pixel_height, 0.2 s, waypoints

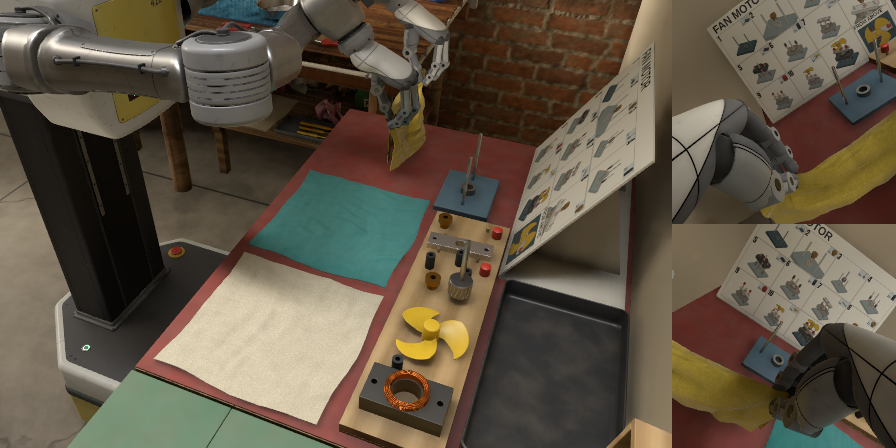R 110 537 982, 5 100 5, 92 -3 -39, 0, tips 18 44 133, 24 59 135, 6 62 135, -11 55 131. L 183 538 1149, 0 100 -7, -92 3 39, 0, tips 18 -46 133, 24 -61 135, 7 -59 135, -11 -54 132. Base. Camera 677, 0 63 78, 100 -1 0

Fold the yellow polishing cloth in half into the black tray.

R395112147500500500499t501517493i498489495m499494497r500500500 L423072147t501484493i498512495m500505498r500500500 B500500500
